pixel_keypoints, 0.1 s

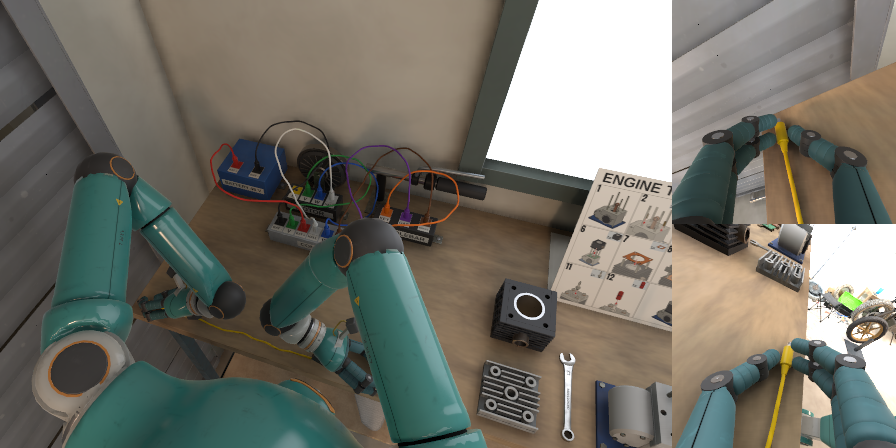R 87 297 866, 82 54 17, -11 45 -89, 12, tips 0 -13 144, 12 16 147, -12 16 147. L -401 170 978, -82 10 56, 49 -36 79, 12, tips 0 13 144, 12 -16 147, -12 -16 147. Base. Camera 1685, -2 -61 -79

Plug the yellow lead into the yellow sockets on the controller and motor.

R493683503543721500543735506t500500502i500495500m500496500 L353615502324613500314620505t500500503i500505500m500506500 B500500500
